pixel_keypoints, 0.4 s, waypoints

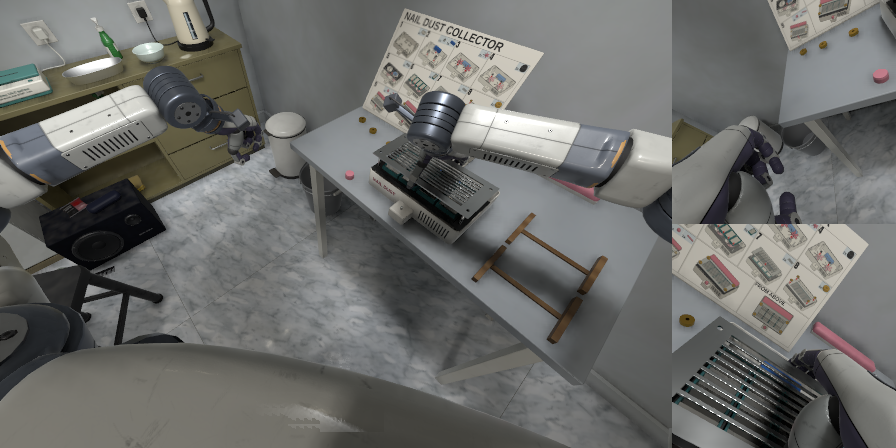R 220 -127 614, -2 51 86, 75 -56 34, 96, tips 14 -21 118, 22 116 119, 4 114 121, -13 115 117, -28 107 101. L -207 -165 633, 0 58 81, -37 75 -54, 11, tips 17 -29 106, 18 -66 108, 7 -43 74, -10 -40 66, -21 -40 59. Base. Head 14 54. Camera 522, 0 -58 -81

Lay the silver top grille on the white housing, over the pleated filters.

R609363514574441511604405511t500503501i500493503m500497501r501498501l500500500 L400329499411405497420391503t500501500i500500500m500500500r500500500l500500499 B500500500 E500500
